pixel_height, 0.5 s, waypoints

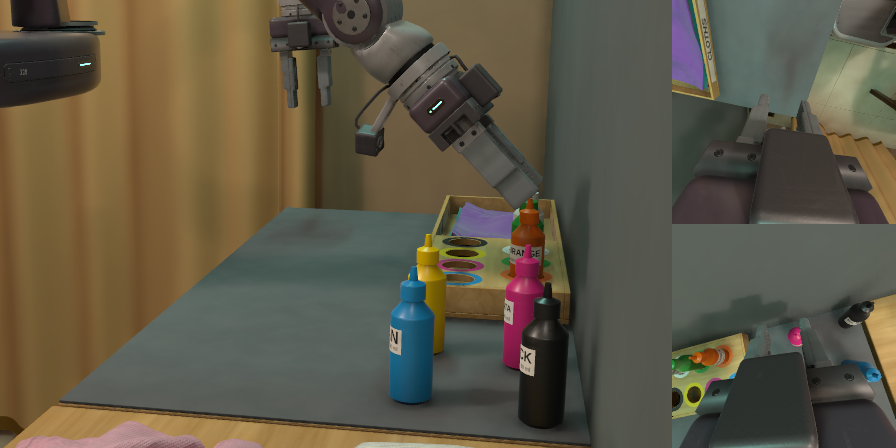R 177 164 938, 68 71 -18, -27 2 -96, 42. L -39 137 1530, 8 100 -2, -98 8 17, 40. Base. Camera 337, 0 21 98, 100 -1 0

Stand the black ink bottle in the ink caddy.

R536248147499523501500 L308098200 B500500500
